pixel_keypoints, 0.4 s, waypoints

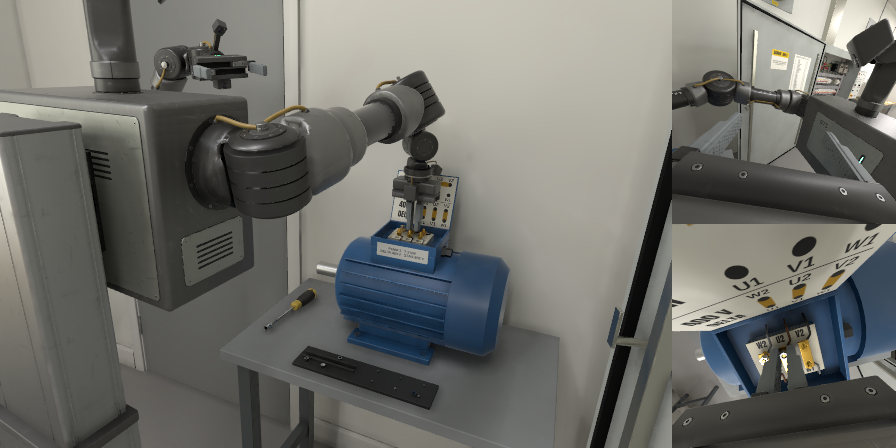R 199 3 1193, -2 94 33, 86 18 -47, 9. L -207 -315 961, 53 36 -77, -85 22 -48, 110. Base. Camera 701, 2 -94 -33

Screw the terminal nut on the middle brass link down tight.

R579434500575499503576503497 L381264500 B500500500
